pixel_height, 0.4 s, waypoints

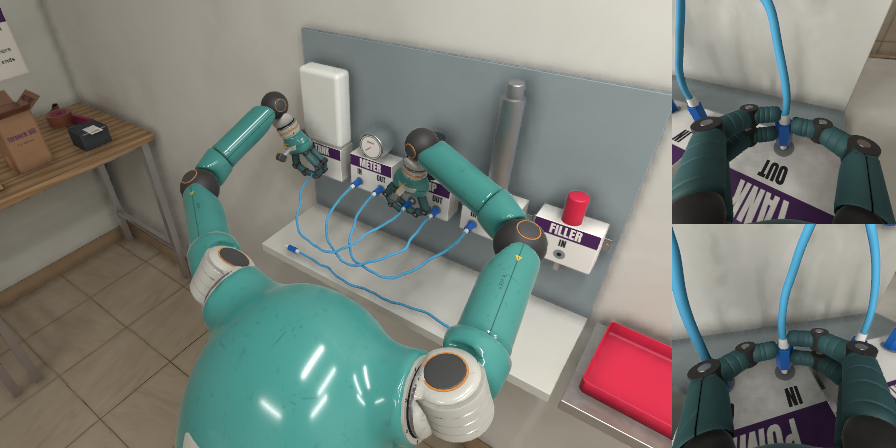R 139 712 987, -9 95 31, -79 -26 56, 9, tips 0 -14 129, 12 10 130, -12 13 131. L -92 715 1173, 40 91 -6, -71 35 61, 9, tips 0 15 129, 12 -10 130, -12 -13 130. Base. Camera 902, -3 60 80, 100 5 0

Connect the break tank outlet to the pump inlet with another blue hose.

R404207191500500500491t500516490i500487492m500485491 L317174188500500500491t500484489i500513492m500514492 B500500500
